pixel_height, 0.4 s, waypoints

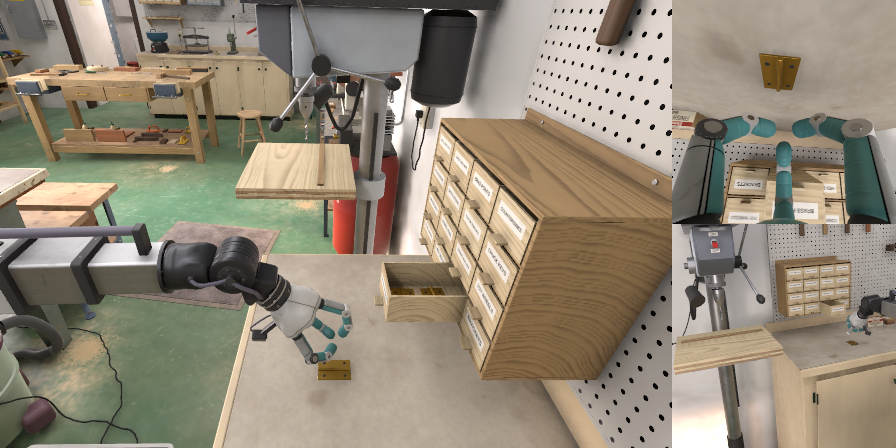R 16 533 454, 68 73 3, 28 -29 92, 21, tips 0 -18 133, 16 10 132, -16 9 133. Camera 606, 1 52 85, 100 -3 0

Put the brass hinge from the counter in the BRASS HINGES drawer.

R326356037472460528501t500500500i500500500m500500500
